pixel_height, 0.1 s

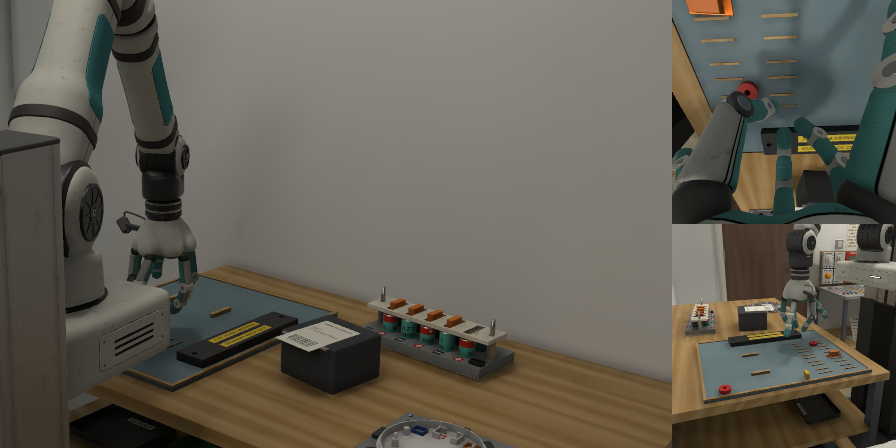R -266 564 1577, 1 100 0, 100 -1 -2, 24, tips 0 -20 147, 112 -36 129, 11 17 147, -12 16 147, -112 -37 129. Base. Camera 644, 1 26 97, 100 -4 0

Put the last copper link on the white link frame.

R130306070500535501500t500500500i500500500m500500500r500500500l500500500 B500500500
